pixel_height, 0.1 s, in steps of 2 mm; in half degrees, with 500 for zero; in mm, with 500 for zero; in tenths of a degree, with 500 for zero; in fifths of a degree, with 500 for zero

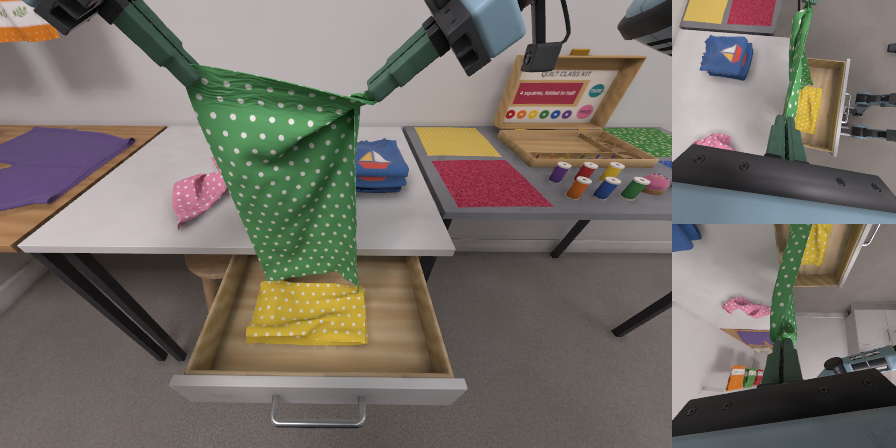R 51 78 323, -71 68 16, 2 25 -97, 2. L -165 63 324, 50 84 21, -1 25 -97, 2. Base. Head 0 42. Camera 1200, 0 67 74, 100 0 0

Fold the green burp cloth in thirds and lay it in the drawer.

R381083561487513502499 L186067569500500500498 B500500500
